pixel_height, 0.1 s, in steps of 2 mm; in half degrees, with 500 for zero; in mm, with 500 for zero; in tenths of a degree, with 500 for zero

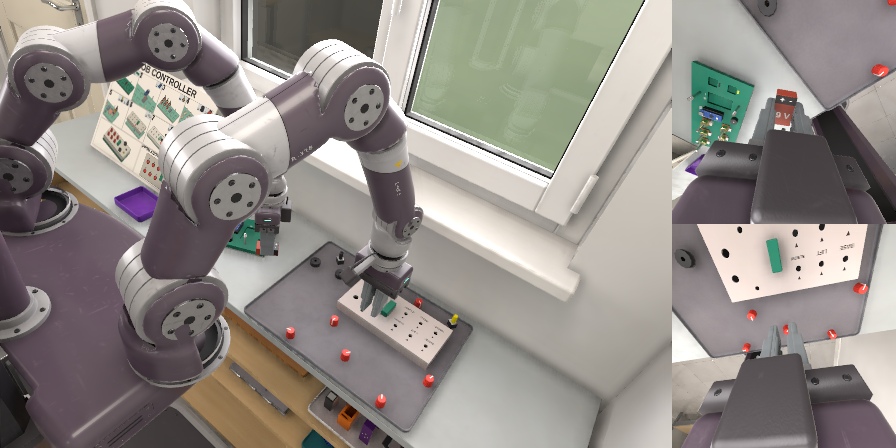R 156 646 561, 0 100 0, 79 0 -61, 14. L -62 665 724, 1 100 0, 3 0 -100, 25. Base. Camera 1507, 8 63 77, 99 -13 0

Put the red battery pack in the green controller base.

R371304430500500500500 L261231422500459500475 B500500500
